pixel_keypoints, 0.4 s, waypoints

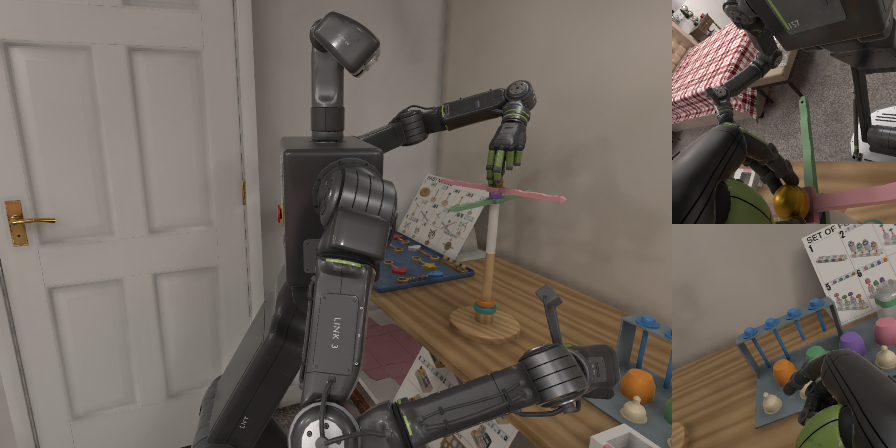R 389 222 748, 7 24 97, 100 -2 -7, 47, tips 15 4 125, 16 89 126, 6 43 74, -10 40 66, -21 39 60. L 394 -110 1090, -1 97 26, 53 -22 82, 24, tips 14 -26 124, 24 -65 126, 6 -65 125, -10 -43 56, -22 -42 51. Base. Camera 1383, 0 -96 -27

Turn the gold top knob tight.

R766702499711696499749696499t500500500i500500500m500500500r500500499l500500500 L664357499661429502657434497t500501500i500499500m500499500r500500500l500500500 B500500500
